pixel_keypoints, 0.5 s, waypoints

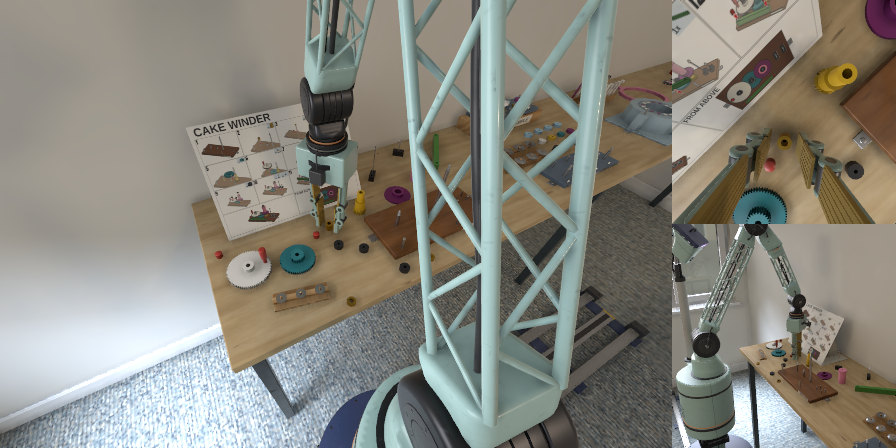R -20 -10 798, 0 68 73, 90 32 -29, 42. Base. Camera 608, 0 -68 -73

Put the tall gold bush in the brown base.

R491443499487491493497495505
